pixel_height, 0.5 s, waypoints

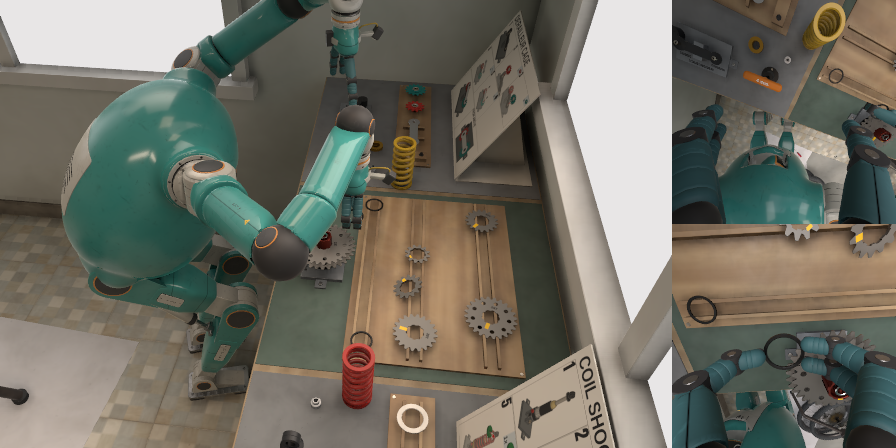R 37 875 921, 1 100 -2, -12 -2 -99, 35, tips 0 -27 130, 12 24 131, -12 25 131. L 19 708 1177, 0 100 0, 22 0 -98, 126, tips 0 75 145, 12 -74 147, -12 -74 147. Base. Camera 958, 0 70 72, 100 0 0

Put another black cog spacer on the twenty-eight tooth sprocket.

R325230094499500502485t500506498i500495498m500495498 L344084251
